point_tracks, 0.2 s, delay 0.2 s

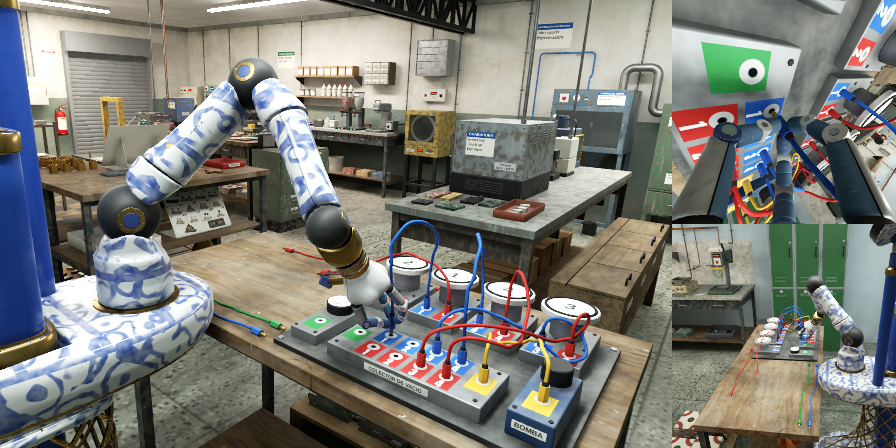R 107 184 939, 48 71 52, 71 -66 25, 10, tips 0 -12 144, 11 7 145, -11 6 145. Base. Camera 1363, 3 -96 -26
0: (362.0, 277.1, 0.877)
1: (384.4, 322.4, 0.936)
2: (394.7, 311.7, 0.943)
3: (0.000, -0.012, 0.144)
4: (0.011, 0.007, 0.145)
5: (-0.011, 0.006, 0.145)
base: (0.000, 0.000, 0.000)

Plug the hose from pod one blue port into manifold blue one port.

0: (361.4, 281.2, 0.879)
1: (383.2, 326.9, 0.937)
2: (394.9, 314.7, 0.945)
3: (0.000, -0.004, 0.140)
4: (-0.020, -0.003, 0.123)
5: (0.020, -0.004, 0.123)
